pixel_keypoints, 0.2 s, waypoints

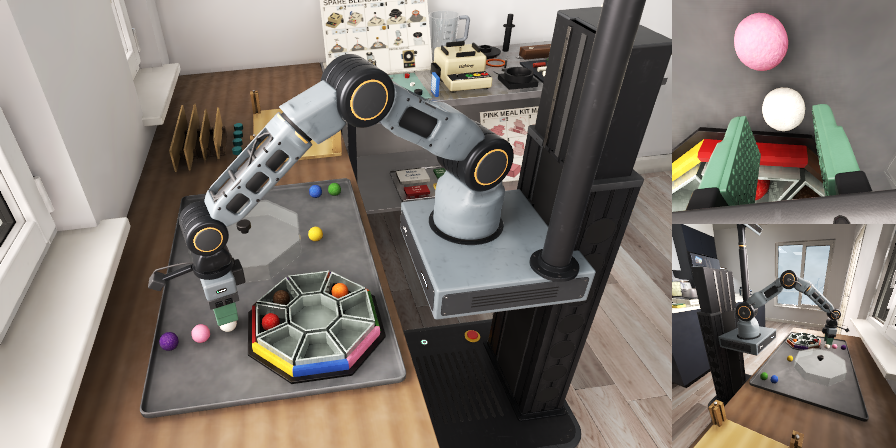R -210 158 972, 5 80 59, -39 -53 75, 40. Base. Camera 753, -5 -80 -59

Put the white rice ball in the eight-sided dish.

R378563512394650511386618511 B500500500
